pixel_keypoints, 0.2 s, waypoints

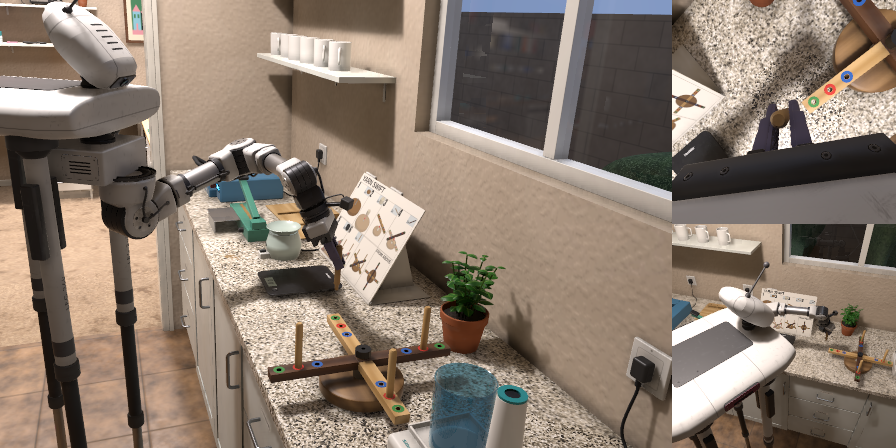R 7 91 1427, 41 88 24, -14 32 -94, 14. Base. Camera 1626, 4 -94 -33

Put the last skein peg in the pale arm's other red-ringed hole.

R481489501503553496502558505 B499470460
